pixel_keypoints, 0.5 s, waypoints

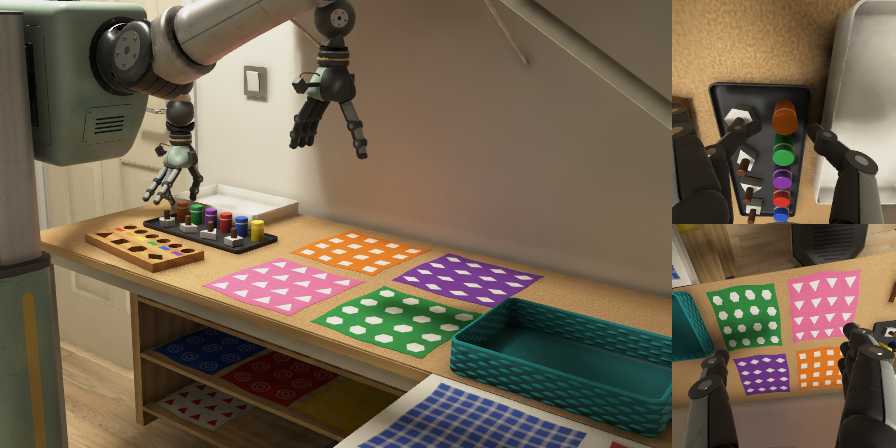R -10 -150 1448, -3 96 28, -77 -20 61, 126, tips 0 -75 145, 23 74 147, 0 74 147, -23 74 147. L -419 -73 2078, -3 96 28, 64 -20 74, 52, tips 0 36 145, 23 -103 129, 0 -33 147, -23 -103 129. Base. Camera 1373, 3 -96 -28

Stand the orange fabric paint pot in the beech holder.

R496285500 L345405503358465504335473501t500500500i500500500m500499499r500500500
